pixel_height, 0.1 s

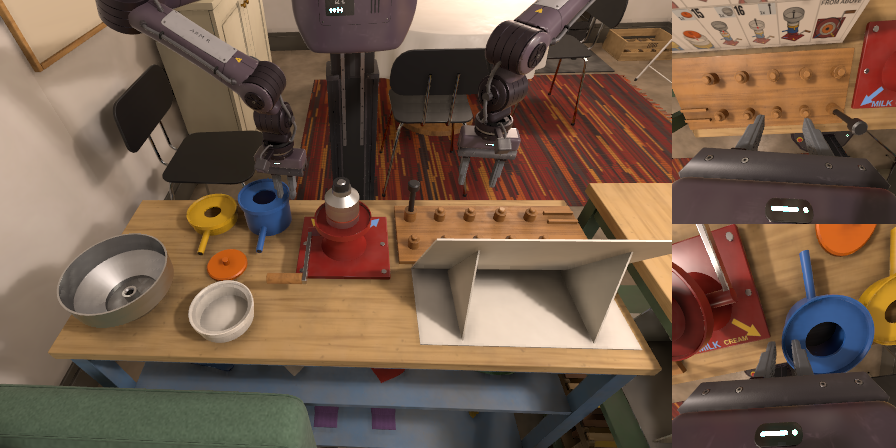R -148 598 716, 0 100 0, -98 0 19, 22. L 293 531 662, 0 100 0, -98 0 19, 55. Base. Camera 691, -3 70 71, 100 4 0

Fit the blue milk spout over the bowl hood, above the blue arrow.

R286195085500500500500 L476178160 B500500500
